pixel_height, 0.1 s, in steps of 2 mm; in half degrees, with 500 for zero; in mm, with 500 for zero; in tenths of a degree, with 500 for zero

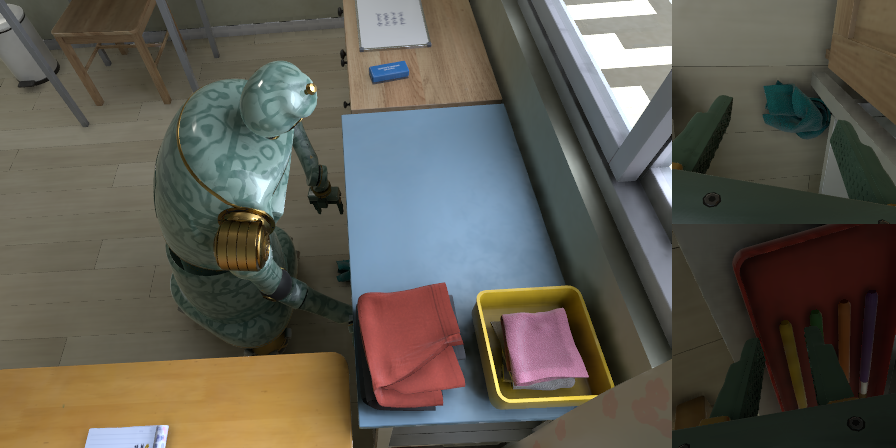R 53 1495 469, 30 94 -19, 95 -29 8, 32. L -108 1418 995, 16 99 -2, 97 -16 -16, 75. Base. Camera 1695, -5 83 55, 100 6 0

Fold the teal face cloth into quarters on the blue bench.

R380356098502501503496 L329210139
